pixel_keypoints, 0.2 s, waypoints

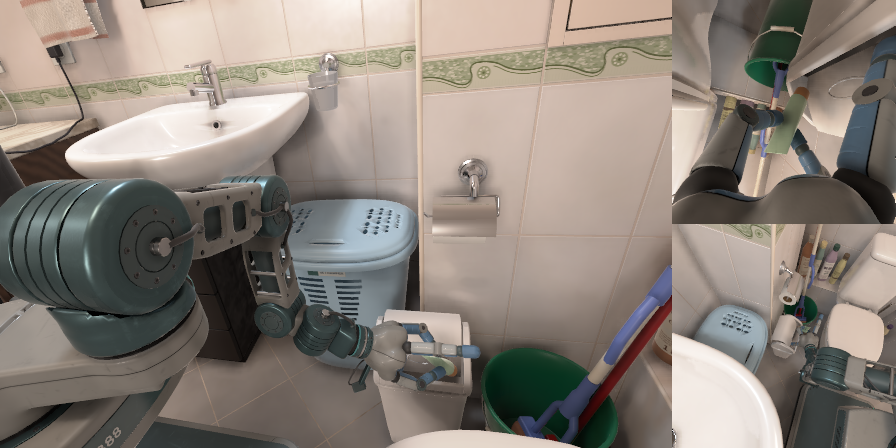R 203 277 727, 92 32 24, 16 -84 51, 13, tips 0 -14 157, 125 0 138, 0 18 154, -125 0 138. Camera 1016, -13 -86 -50

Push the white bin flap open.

R549679539599711541600696531t500505498i500500500m500494497r500500500
